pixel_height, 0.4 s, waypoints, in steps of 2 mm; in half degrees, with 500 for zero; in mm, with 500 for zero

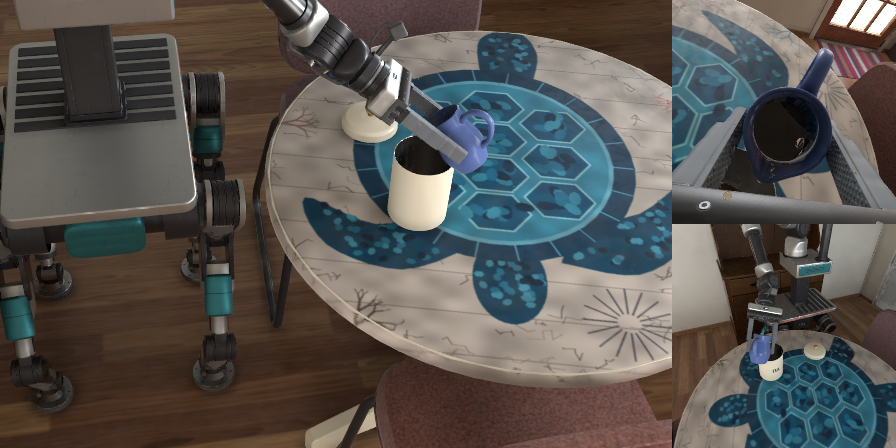R 248 1043 1227, 82 52 -24, -13 -24 -96, 75. Camera 1961, 3 71 70, 100 -5 0

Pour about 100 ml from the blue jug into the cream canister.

R453171453509480526490
